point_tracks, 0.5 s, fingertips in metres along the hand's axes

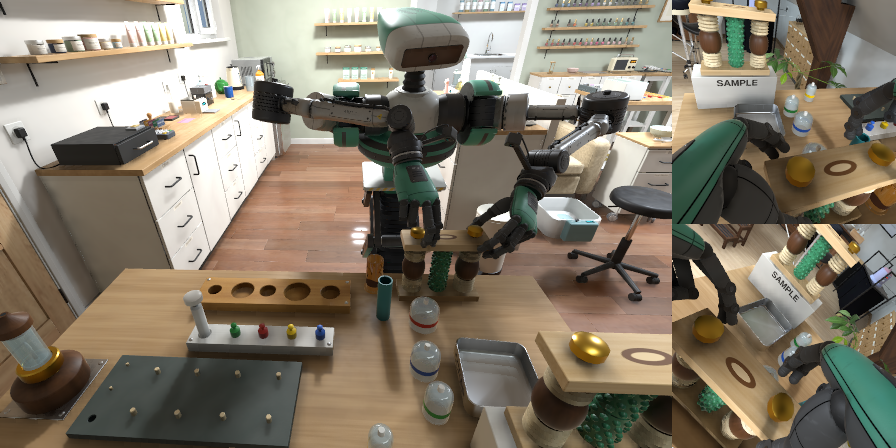R 172 12 674, 2 86 50, 20 49 -85, 70, tips 15 4 125, 24 89 125, 6 89 125, -10 41 63, -21 39 57. L 297 29 677, -69 61 40, 5 -51 86, 71, tips 15 -4 125, 24 -89 126, 6 -90 126, -10 -40 63, -22 -39 56. Base. Camera 530, -2 -86 -51
0: (425.5, 174.2, 0.614)
1: (409.8, 218.5, 0.712)
2: (428.2, 240.6, 0.636)
3 thumb: (0.015, 0.004, 0.125)
4 index: (0.024, 0.089, 0.125)
5 middle: (0.006, 0.089, 0.125)
6 ring: (-0.010, 0.041, 0.063)
7 little: (-0.021, 0.039, 0.057)
10: (532.3, 200.4, 0.629)
11: (471.6, 225.8, 0.716)
12: (486.1, 249.9, 0.638)
13 thumb: (0.015, -0.004, 0.125)
14 index: (0.024, -0.089, 0.126)
15 middle: (0.006, -0.090, 0.126)
16 ring: (-0.010, -0.040, 0.063)
17 little: (-0.022, -0.039, 0.056)
base: (0.000, 0.000, 0.000)

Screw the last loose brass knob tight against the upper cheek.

0: (426.0, 168.7, 0.608)
1: (409.0, 212.5, 0.713)
2: (430.2, 237.8, 0.624)
3 thumb: (0.015, -0.003, 0.124)
4 index: (0.024, 0.096, 0.126)
5 middle: (0.006, 0.096, 0.125)
6 ring: (-0.010, 0.040, 0.065)
7 little: (-0.021, 0.039, 0.059)
10: (534.1, 194.9, 0.624)
11: (472.6, 221.2, 0.710)
12: (487.4, 244.9, 0.632)
13 thumb: (0.015, -0.003, 0.125)
14 index: (0.024, -0.090, 0.126)
16 ring: (-0.010, -0.041, 0.065)
17 little: (-0.021, -0.039, 0.060)
